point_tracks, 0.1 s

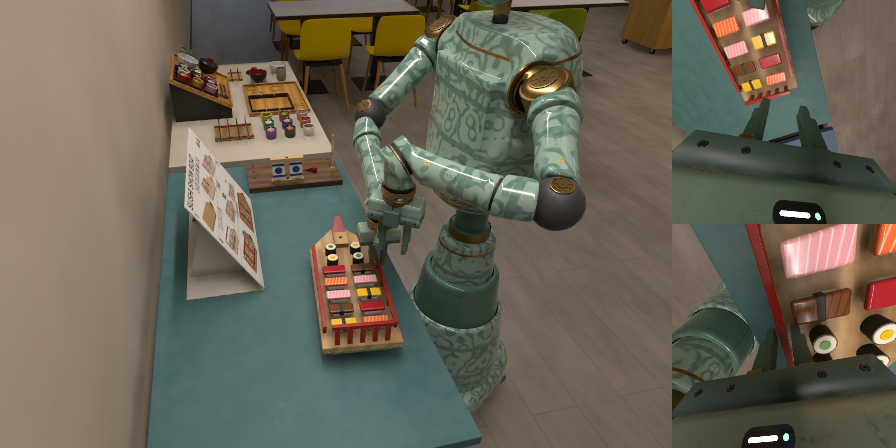R 115 101 1391, 0 81 59, -99 7 -11, 20. L 125 47 1083, -1 82 57, 93 22 -30, 39. Base. Camera 1713, 1 -82 -57
0: (378.4, 224.6, 1.320)
1: (383.0, 258.6, 1.393)
2: (369.0, 259.8, 1.389)
10: (396.6, 197.6, 1.015)
11: (405.3, 247.8, 1.074)
12: (379.3, 241.5, 1.092)
base: (0.000, 0.000, 0.000)

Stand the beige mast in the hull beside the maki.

0: (378.5, 220.8, 1.313)
1: (383.2, 255.3, 1.386)
2: (369.1, 256.4, 1.381)
base: (0.000, 0.000, -0.001)
